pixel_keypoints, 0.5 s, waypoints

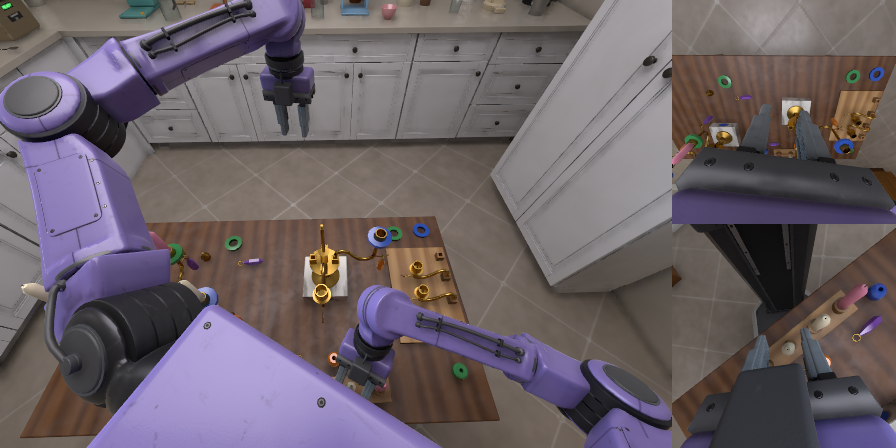R 31 333 516, -25 89 38, -89 -36 26, 44. L -93 -216 580, 0 59 81, 99 12 -9, 35. Base. Head 29 54. Camera 751, 0 -58 -81

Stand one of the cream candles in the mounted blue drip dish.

R529688599526757592500734589 L450272500 B500500500 E499500
